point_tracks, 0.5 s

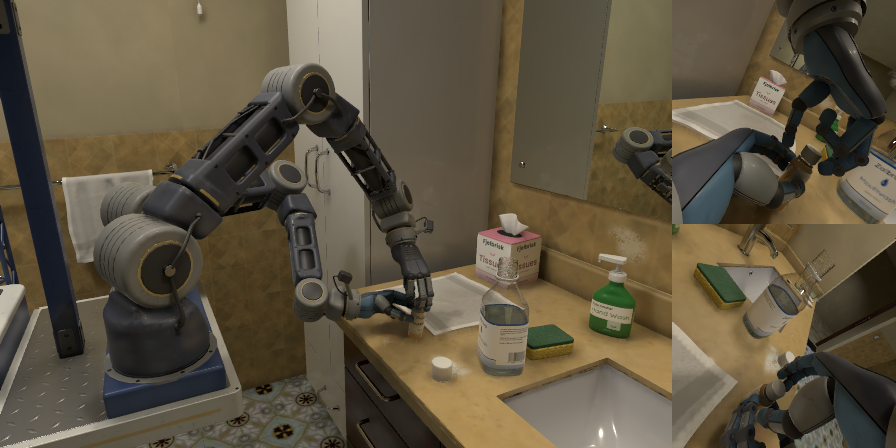R 166 156 966, 3 96 29, 27 27 -92, 38, tips 13 15 104, 19 69 105, 5 61 104, -8 34 50. L 160 187 980, 81 34 -48, -57 25 -78, 20, tips 11 -23 104, 21 -55 105, 5 -55 105, -9 -36 47. Camera 519, -3 -96 -29
0: (417.2, 243.9, 0.931)
1: (410.0, 293.4, 0.992)
2: (422.1, 305.2, 0.939)
3: (0.013, 0.015, 0.104)
4: (0.019, 0.069, 0.105)
5: (0.005, 0.061, 0.104)
6: (-0.008, 0.034, 0.050)
10: (363.8, 289.2, 1.038)
11: (407.7, 316.5, 0.964)
12: (416.2, 308.9, 0.995)
13: (0.011, -0.023, 0.104)
14: (0.021, -0.055, 0.105)
15: (0.005, -0.055, 0.105)
16: (-0.009, -0.036, 0.047)

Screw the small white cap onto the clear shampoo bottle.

0: (418.5, 243.2, 0.931)
1: (403.4, 296.1, 0.978)
2: (432.2, 300.7, 0.953)
3: (0.013, 0.012, 0.104)
4: (0.019, 0.065, 0.106)
5: (0.005, 0.067, 0.105)
6: (-0.008, 0.034, 0.055)
10: (363.8, 289.8, 1.039)
11: (409.4, 315.7, 0.971)
12: (414.7, 310.9, 0.990)
13: (0.012, -0.049, 0.094)
14: (0.018, -0.040, 0.100)
15: (0.004, -0.041, 0.099)
